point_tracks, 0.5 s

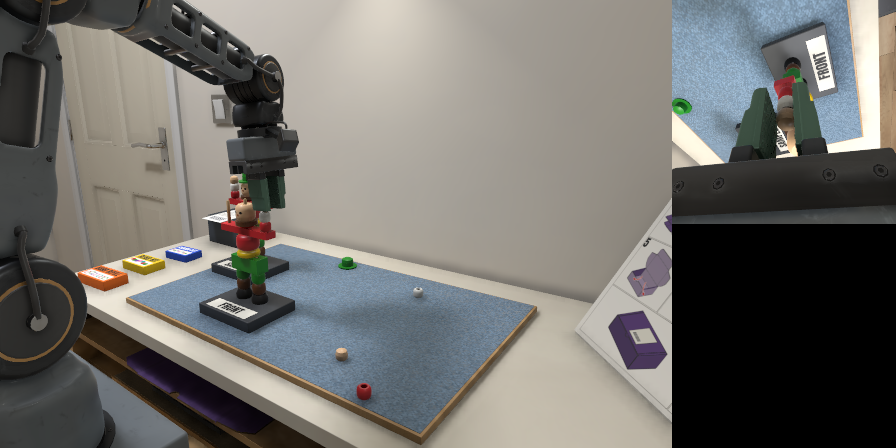R -108 -35 764, 10 98 18, -75 19 -63, 17. Base. Camera 382, -2 -96 -26
0: (258.2, 124.8, 0.743)
1: (277.2, 199.2, 0.776)
2: (257.6, 202.9, 0.753)
base: (0.000, 0.000, 0.000)

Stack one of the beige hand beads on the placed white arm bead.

0: (258.3, 126.2, 0.744)
1: (281.0, 199.7, 0.782)
2: (253.6, 205.0, 0.748)
base: (0.000, 0.000, -0.001)
